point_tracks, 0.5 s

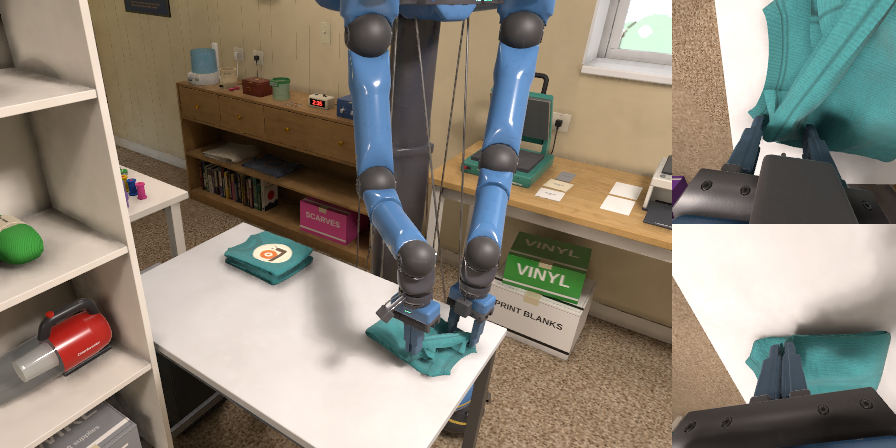R 170 266 1122, 4 88 46, -75 -28 60, 5. L 302 260 1220, -7 88 47, -73 -37 58, 50. Base. Camera 823, 2 -88 -47
0: (414.3, 300.1, 1.066)
1: (417.7, 347.3, 1.115)
2: (408.0, 342.5, 1.130)
10: (472.1, 291.4, 1.163)
11: (449.8, 325.5, 1.240)
12: (475.3, 339.9, 1.200)
base: (0.000, 0.000, 0.000)

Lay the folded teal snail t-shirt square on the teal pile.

0: (414.2, 299.8, 1.067)
1: (417.4, 347.0, 1.115)
2: (408.1, 342.4, 1.129)
10: (470.6, 290.1, 1.164)
11: (451.6, 326.2, 1.237)
12: (474.1, 338.7, 1.198)
